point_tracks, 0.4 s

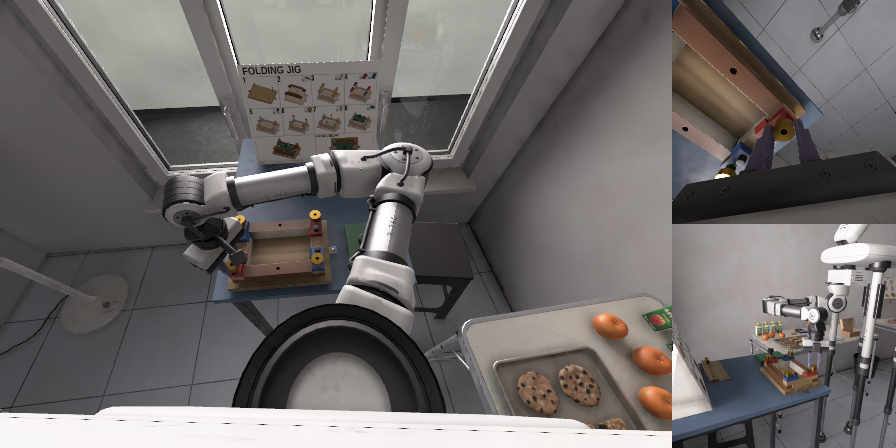R -241 92 597, -2 57 82, -43 73 -52, 27. Base. Head 1 55. Camera 634, 0 -58 -82
0: (210.9, 235.3, 0.498)
1: (236.8, 254.9, 0.609)
2: (223.7, 271.7, 0.584)
base: (0.000, 0.000, 0.000)
head: (0.022, 0.958)

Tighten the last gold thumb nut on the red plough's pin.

0: (210.8, 234.7, 0.499)
1: (237.7, 261.2, 0.600)
2: (222.6, 263.5, 0.596)
